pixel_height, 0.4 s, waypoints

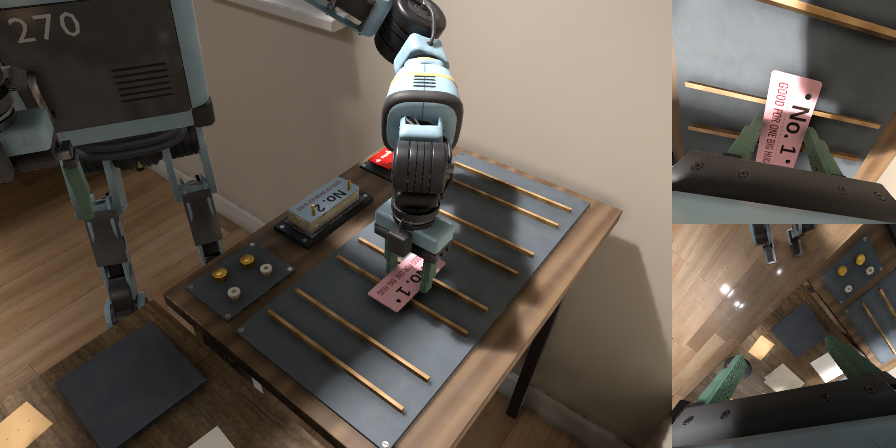R -358 373 460, 0 100 0, 95 0 32, 110. L 108 604 589, 1 100 0, 75 0 -66, 57. Base. Camera 627, -1 64 77, 100 2 0

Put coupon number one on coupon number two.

R030217254 L393234080500500500494 B500500500
